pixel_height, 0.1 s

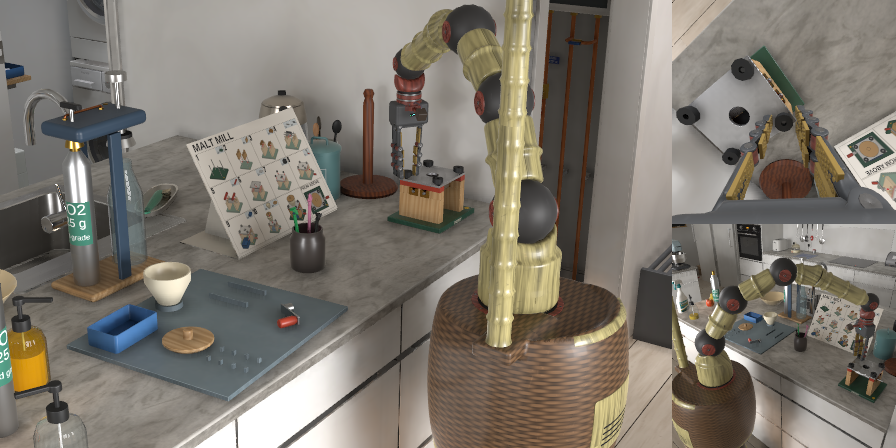R 186 845 2559, 0 100 0, -93 0 -37, 35. Base. Camera 990, 0 36 93, 100 0 0

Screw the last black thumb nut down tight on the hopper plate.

R406167146500440500500 B500500500
